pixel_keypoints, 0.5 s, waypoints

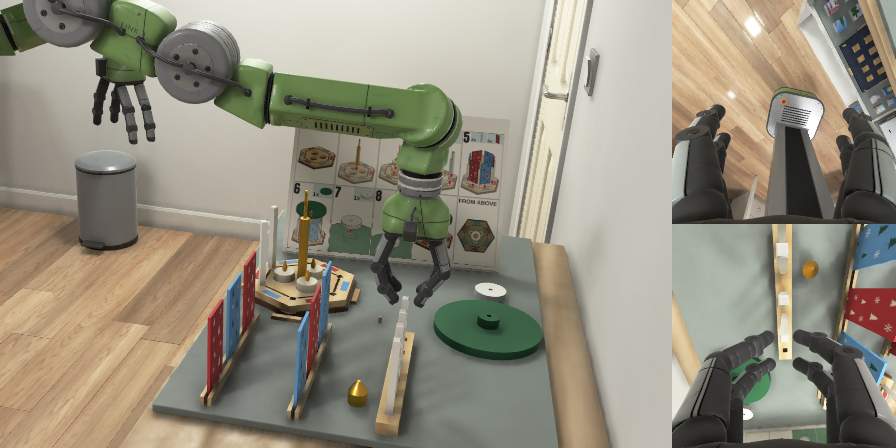R 103 95 1151, -7 93 37, -98 -12 14, 20, tips 18 -18 147, 18 18 147, -18 18 146, -18 -18 146. L -413 -189 1565, -7 93 37, 65 32 -68, 126, tips 18 74 147, 18 -74 147, -18 -74 147, -18 74 147. Base. Camera 657, 7 -93 -37

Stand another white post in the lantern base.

R578488503579605504560602502t500505500i500494500m500496500r500504500 L286262500306368500271341500 B500500500
